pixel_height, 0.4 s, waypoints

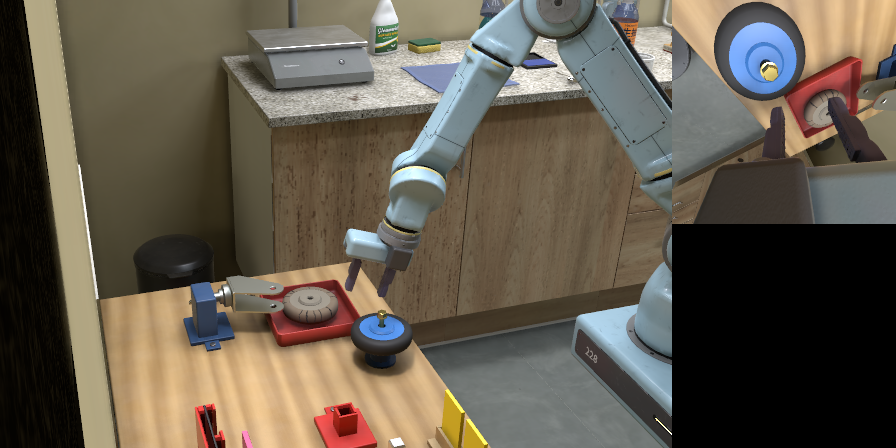R 82 683 1138, -27 96 -3, -95 -27 -14, 44. Base. Camera 795, 1 45 89, 100 -2 0

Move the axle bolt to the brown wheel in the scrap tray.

R391297119504500470500
